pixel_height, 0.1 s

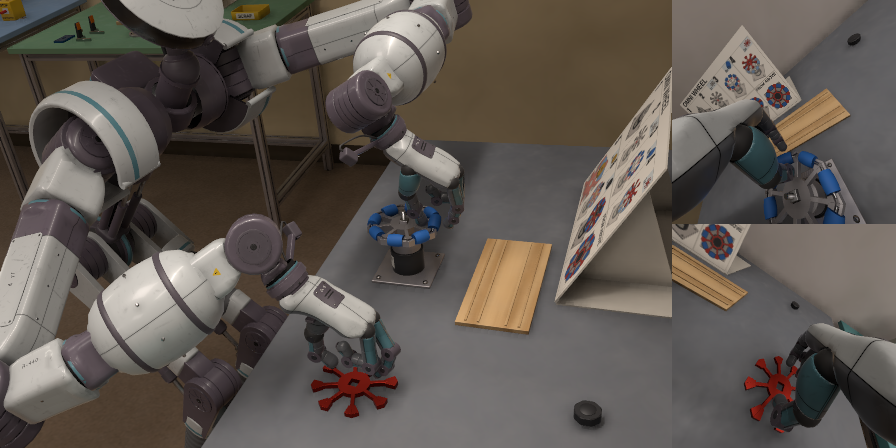R -73 783 900, 1 100 -1, 90 -2 -44, 35, tips 23 20 140, 23 96 141, 8 55 93. L 85 698 1175, 1 98 18, -96 -4 26, 13, tips 21 -35 153, 23 -82 155, 8 -54 92. Camera 815, -6 50 86, 99 13 0

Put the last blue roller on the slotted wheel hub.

R353368032500500500499t500500500i500500500m500500500 L434217117500500500500t500500500i500501500m500500500
